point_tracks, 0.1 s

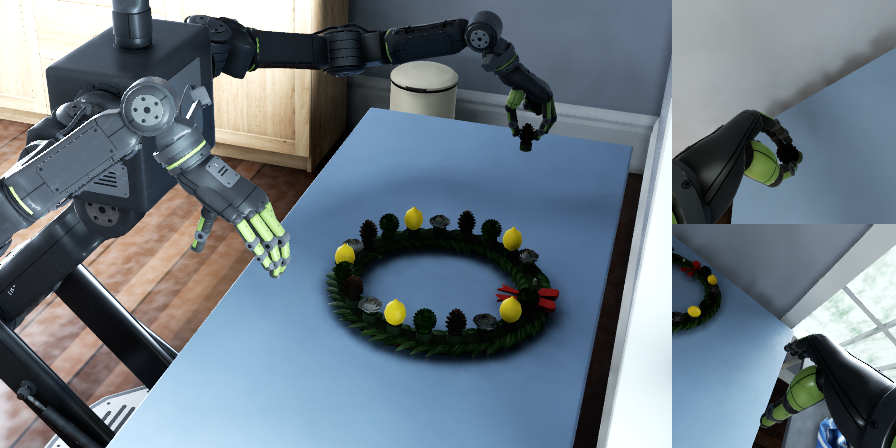R -125 36 1334, -2 87 50, 95 17 -26, 96, tips 15 -12 123, 21 106 124, 4 106 125, -13 107 122, -28 104 102. L 384 -186 2067, -1 87 49, -99 -9 14, 25, tips 15 -26 124, 24 -65 125, 7 -67 125, -10 -42 57, -22 -42 51. Base. Camera 1775, 2 -87 -50
0: (235.7, 168.3, 1.274)
1: (197.4, 243.2, 1.349)
2: (280.3, 259.2, 1.319)
3: (0.015, -0.012, 0.123)
4: (0.021, 0.106, 0.124)
5: (0.004, 0.106, 0.125)
6: (-0.013, 0.107, 0.122)
7: (-0.028, 0.104, 0.102)
10: (533.0, 73.7, 2.008)
11: (515.3, 129.2, 2.070)
12: (538.2, 131.1, 2.064)
13: (0.015, -0.026, 0.124)
14: (0.024, -0.065, 0.125)
15: (0.007, -0.067, 0.125)
16: (-0.010, -0.042, 0.057)
17: (-0.022, -0.042, 0.051)
base: (0.000, 0.000, 0.000)

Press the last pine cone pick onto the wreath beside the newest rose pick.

0: (235.8, 168.9, 1.274)
1: (197.6, 243.8, 1.349)
2: (280.6, 259.8, 1.318)
10: (536.2, 81.5, 1.950)
11: (521.4, 138.5, 2.012)
12: (537.5, 140.1, 2.006)
13: (0.018, -0.053, 0.114)
14: (0.022, -0.051, 0.120)
15: (0.006, -0.053, 0.120)
16: (-0.011, -0.042, 0.056)
17: (-0.021, -0.041, 0.052)
